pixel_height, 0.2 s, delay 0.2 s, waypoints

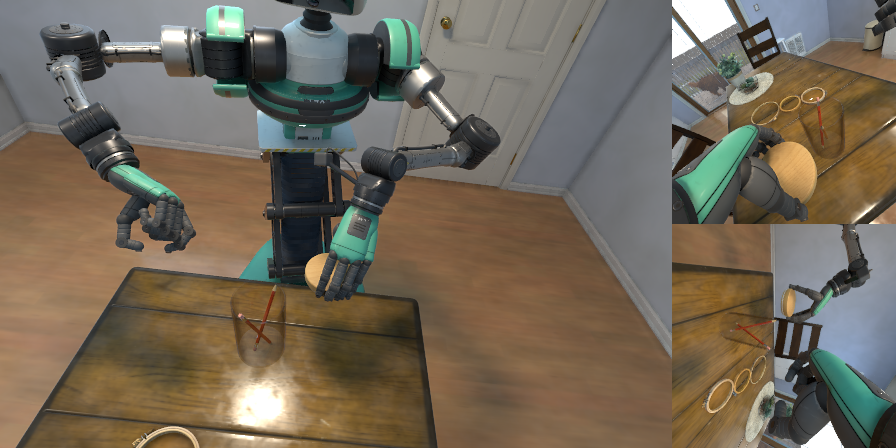R -239 435 382, 5 61 -79, 99 7 12, 17, tips 17 24 106, 17 69 108, 7 44 74, -10 40 66, -22 39 59. L 41 515 441, -22 98 4, 19 0 98, 89, tips 15 5 125, 21 -98 125, 4 -99 125, -13 -94 122, -28 -95 107. Camera 688, 7 67 74, 99 -11 0

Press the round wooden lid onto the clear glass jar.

R151254253500501500501t500500500m500500500r500500500l500500500 L289270213500507500485t499467501i499521502m500511500r501505501l500500501
